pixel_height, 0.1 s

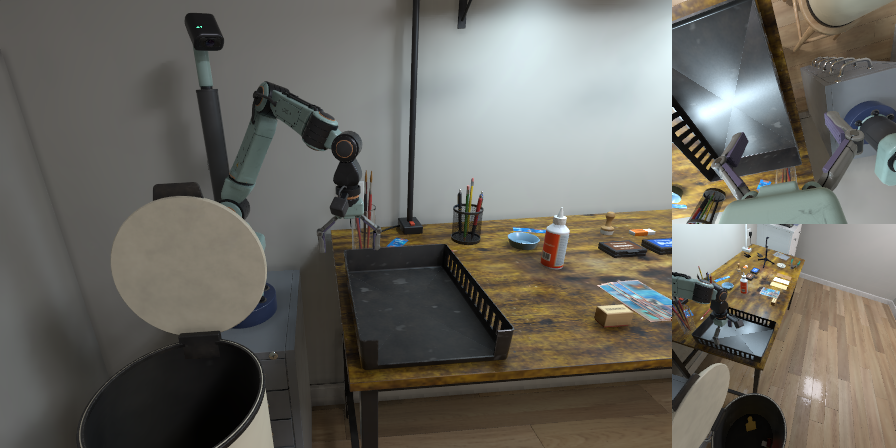R 13 313 664, -1 100 1, -100 -1 -6, 92. Camera 458, -2 36 93, 100 4 0

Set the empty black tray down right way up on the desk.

done
